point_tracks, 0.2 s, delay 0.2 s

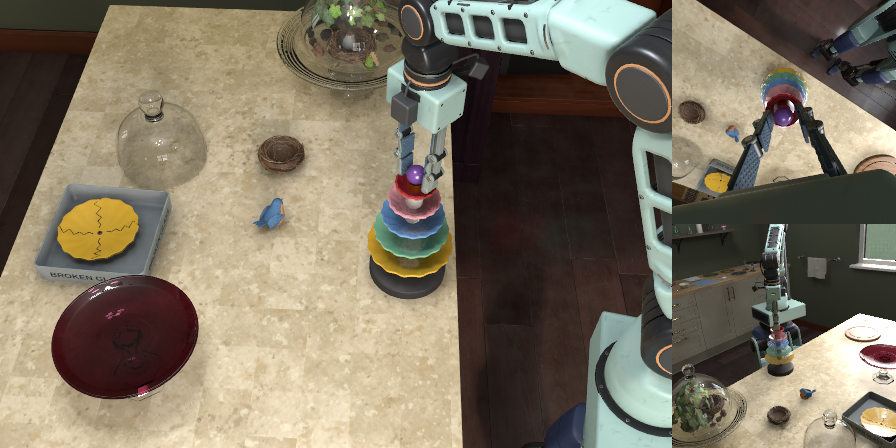R 122 -81 1240, 1 64 77, 67 57 -48, 39. Base. Camera 1143, 0 -64 -77
0: (422.7, 108.8, 1.148)
1: (402.6, 158.2, 1.254)
2: (431.0, 179.4, 1.226)
base: (0.000, 0.000, 0.000)

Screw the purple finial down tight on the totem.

0: (422.4, 108.5, 1.149)
1: (397.0, 170.2, 1.239)
2: (436.1, 167.1, 1.242)
